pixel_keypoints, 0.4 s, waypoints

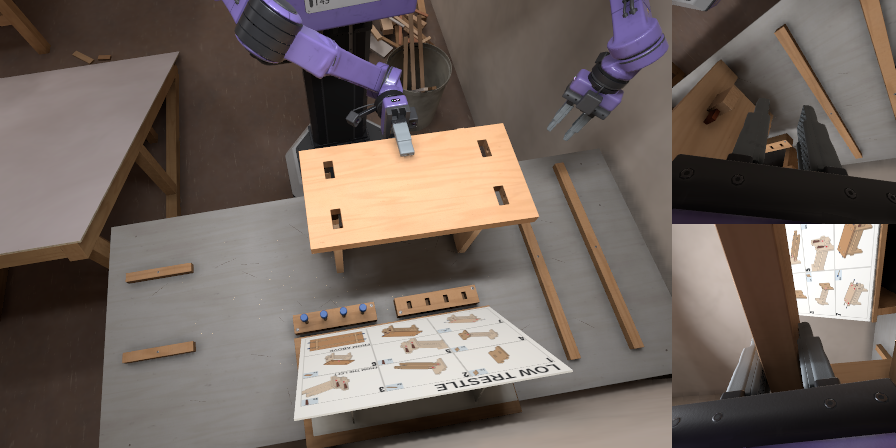R 142 -140 849, 16 87 -46, 4 46 89, 29. L 503 -213 924, -22 54 81, 81 56 -15, 30. Base. Camera 1031, -4 -39 -92

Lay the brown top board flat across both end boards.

R555335502569390504567407491 L763294501732367501713349501 B453500497
